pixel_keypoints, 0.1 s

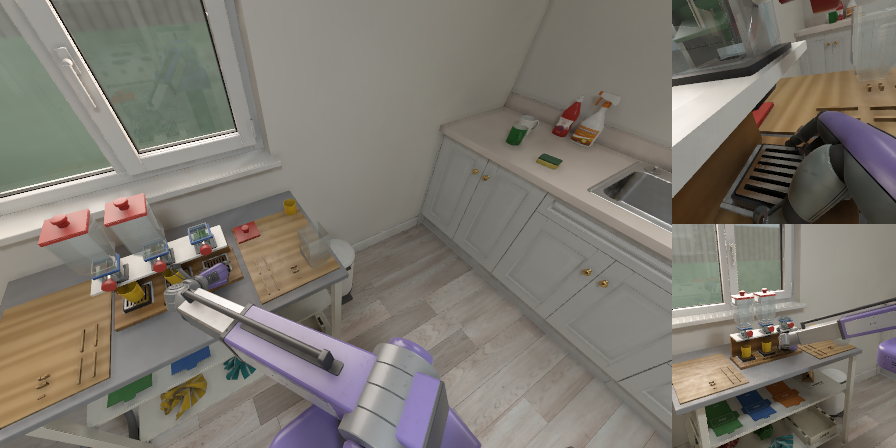R -453 162 1024, -38 -2 92, 87 -34 35, 45, tips 16 3 123, 15 93 121, 7 32 70, -8 29 64, -17 31 57. Base. Camera 874, 0 -71 -71

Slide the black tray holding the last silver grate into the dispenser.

R380572501374566503387558498t500499500i500499500m500500501r500499500l501499502 B500500500
